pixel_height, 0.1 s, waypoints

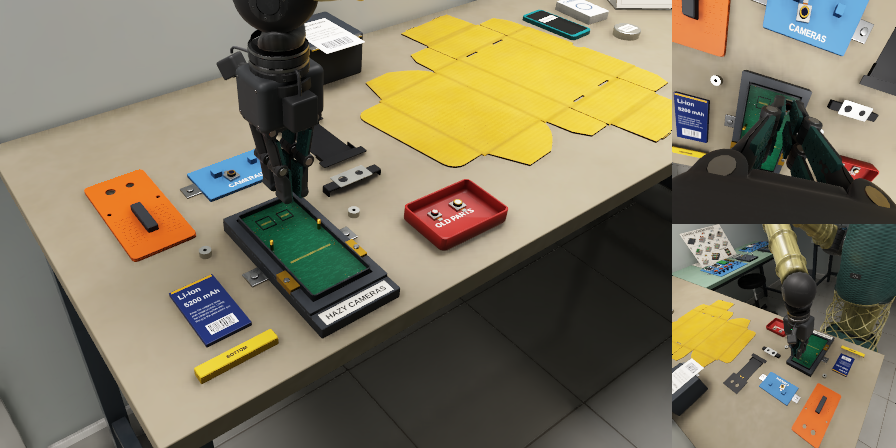R -55 466 640, 0 100 1, 81 -1 59, 9. Base. Camera 536, 1 64 77, 100 -1 0

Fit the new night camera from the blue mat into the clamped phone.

R289197055499499499499 B500500500
